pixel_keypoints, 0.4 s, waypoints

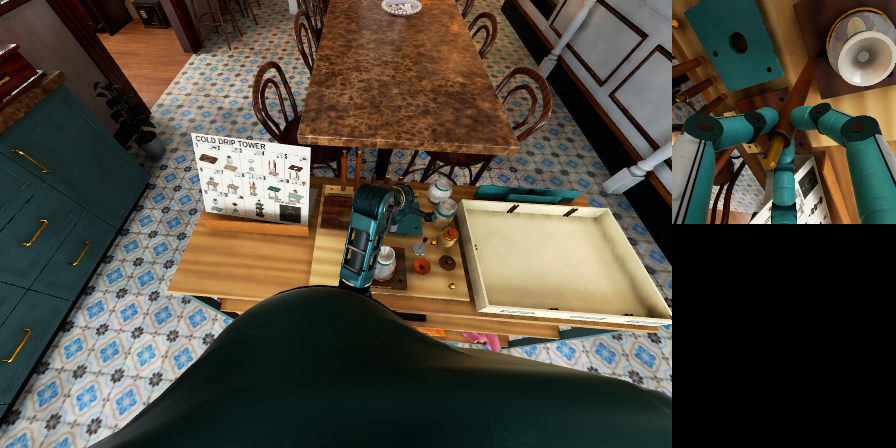R 147 -20 701, 8 27 96, -82 56 -9, 14, tips 0 -14 151, 13 8 151, -14 8 151. Base. Head -11 59. Camera 824, 0 -52 -85

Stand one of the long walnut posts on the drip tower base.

R559472491559487493547500492t500525484i467482473m533481472 B500500500
